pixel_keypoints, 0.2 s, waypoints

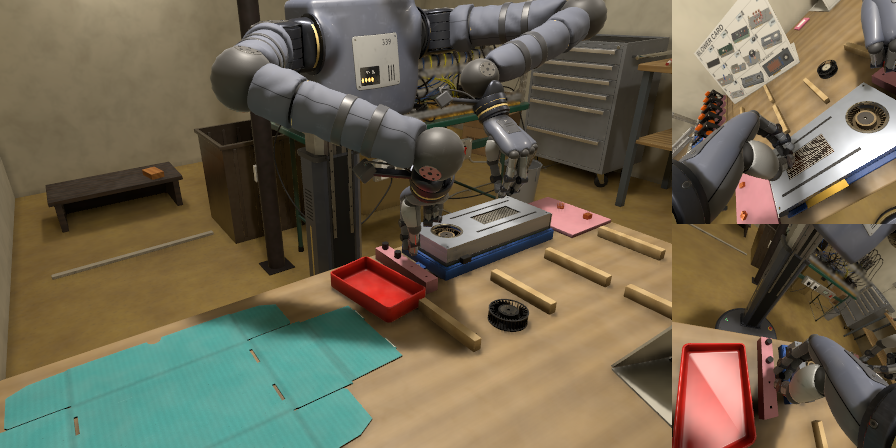R 133 36 852, 4 90 42, 0 -42 91, 3, tips 15 37 124, 24 55 126, 6 55 125, -10 43 56, -22 41 51. L 325 -69 950, 5 90 43, -45 -36 82, 4, tips 15 -36 124, 25 -55 125, 7 -55 125, -10 -43 56, -22 -42 51. Base. Camera 468, -4 -90 -43

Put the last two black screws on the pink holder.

R576446507576545510575538504t501508498i499494498m500497498r500500500l500500500 L658355498650443497654448500t502488496i498508497m499505498r500501500l501501501
